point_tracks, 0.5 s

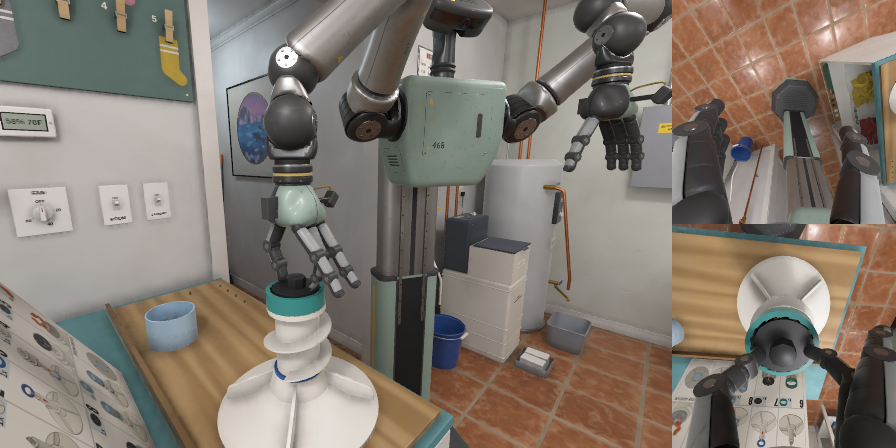R -63 83 504, 1 98 20, 80 11 -59, 43, tips 0 -30 144, 23 96 135, 0 31 146, -23 99 132. L 530 -123 641, 1 98 20, -96 7 -28, 126, tips 0 76 145, 23 -74 147, 0 -74 147, -23 -74 147. Base. Camera 425, -1 -98 -20
0: (292.6, 200.2, 0.480)
1: (281.2, 271.1, 0.522)
2: (310.1, 279.6, 0.485)
3: (0.000, -0.030, 0.144)
4: (0.023, 0.096, 0.135)
5: (0.000, 0.031, 0.146)
6: (-0.023, 0.099, 0.132)
10: (607.1, 99.5, 0.616)
11: (570.2, 162.8, 0.620)
12: (622.8, 161.9, 0.661)
13: (0.000, 0.076, 0.145)
14: (0.023, -0.074, 0.147)
15: (0.000, -0.074, 0.147)
16: (-0.023, -0.074, 0.147)
base: (0.000, 0.000, 0.000)

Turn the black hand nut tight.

0: (288.2, 179.0, 0.477)
1: (276.7, 251.9, 0.521)
2: (306.3, 259.3, 0.481)
3: (0.000, -0.035, 0.145)
4: (0.023, 0.103, 0.129)
5: (0.000, 0.034, 0.147)
6: (-0.023, 0.102, 0.129)
10: (607.2, 99.6, 0.616)
11: (570.2, 162.9, 0.620)
12: (622.9, 161.9, 0.661)
